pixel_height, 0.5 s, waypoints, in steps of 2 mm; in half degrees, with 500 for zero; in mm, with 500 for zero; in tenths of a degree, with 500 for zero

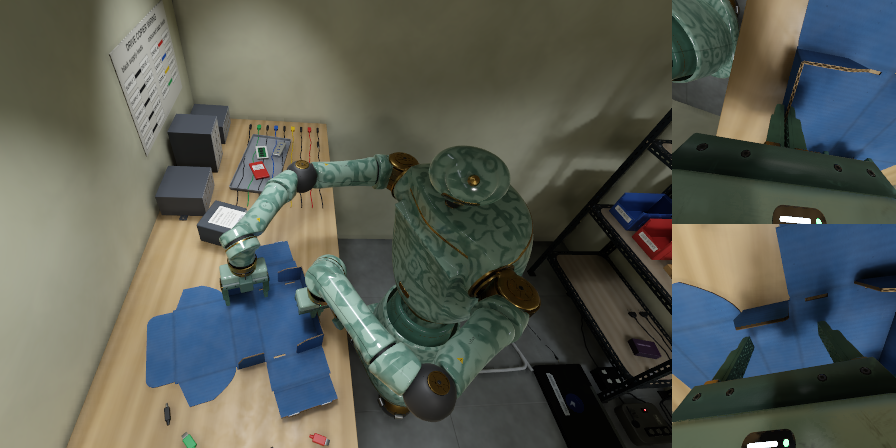R -155 826 487, 0 100 -8, 94 2 33, 90. L 31 810 441, -6 99 13, -95 -1 -32, 3. Base. Camera 1714, 8 73 68, 99 -10 0

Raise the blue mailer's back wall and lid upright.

R239286438507502505500 L314314445500501499497 B500500500
